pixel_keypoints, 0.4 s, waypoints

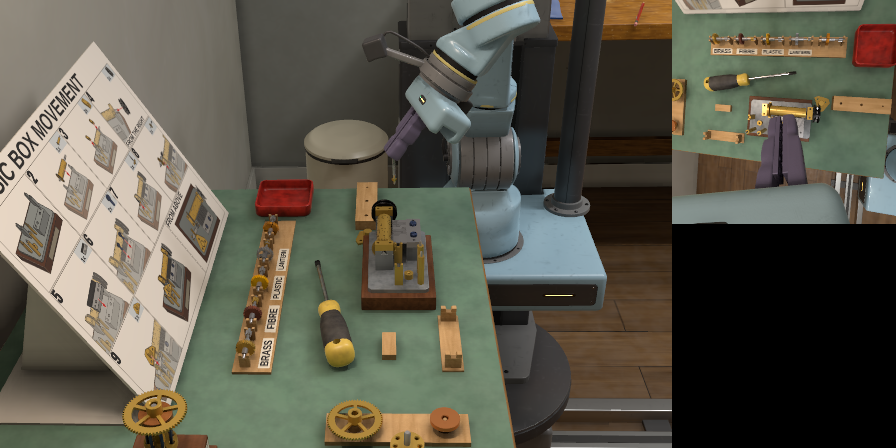R 72 -93 1047, -56 76 32, -21 -51 84, 1. Base. Camera 641, -4 -85 -52

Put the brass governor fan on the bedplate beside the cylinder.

R634373479573498481569487478 B500500500
